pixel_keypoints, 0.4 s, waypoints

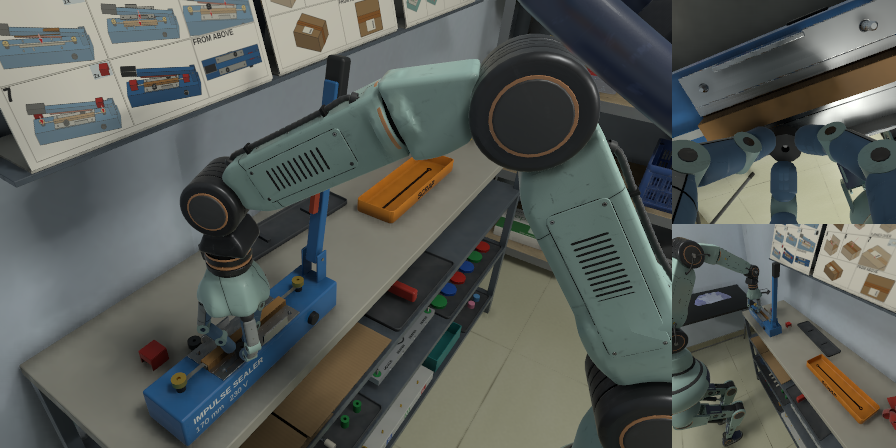R -139 175 731, -2 83 56, 100 -2 6, 16, tips 0 -15 147, 15 8 147, -14 8 146. Base. Camera 1489, 1 -82 -57

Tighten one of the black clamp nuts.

R396581498388678495420672502t500494500i504502500m496503500 B500500500
